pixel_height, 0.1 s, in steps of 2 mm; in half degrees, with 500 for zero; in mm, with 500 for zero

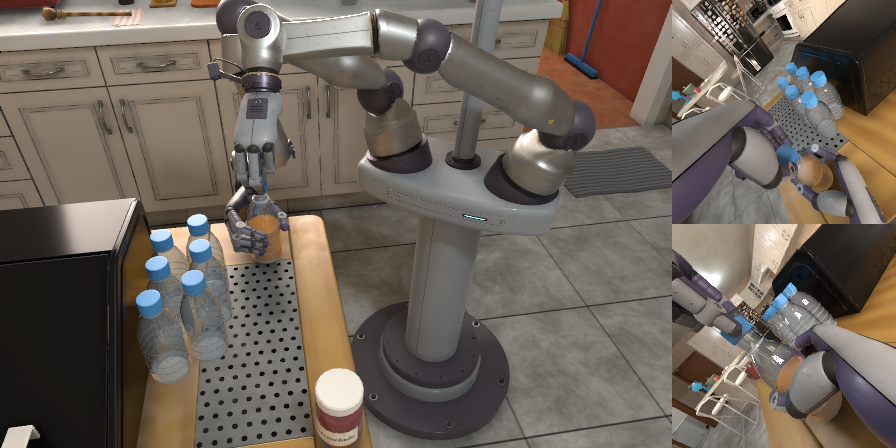R -126 598 733, 70 9 -71, -71 0 -71, 35, tips 16 25 136, 25 78 137, 5 75 138, -14 80 133. L -146 495 749, 0 100 0, 3 0 100, 23, tips 17 -32 137, 24 -71 138, 6 -72 138, -11 -28 71. Camera 1491, -1 62 78, 100 1 0

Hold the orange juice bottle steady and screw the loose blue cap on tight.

R271231446500500500485t501527492i499488497m500489496r500496499 L255181497500500500485t502470489i499516495m500514494r500500500
